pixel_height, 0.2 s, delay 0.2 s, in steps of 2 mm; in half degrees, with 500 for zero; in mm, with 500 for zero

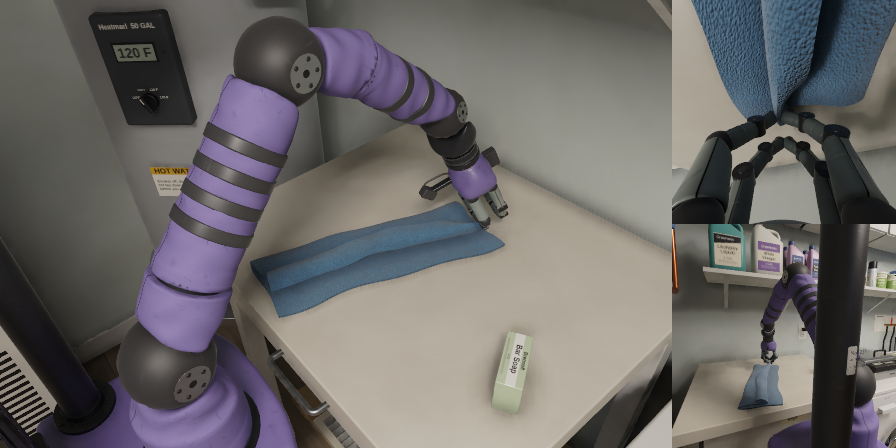R 226 646 782, 39 92 10, -25 0 97, 3, tips 18 -14 145, 18 5 145, -18 5 149, -18 -6 149. Camera 1582, -6 63 77, 100 9 0

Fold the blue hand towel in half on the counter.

R488213468500500500513t500489501i500514501m500508498r500493498
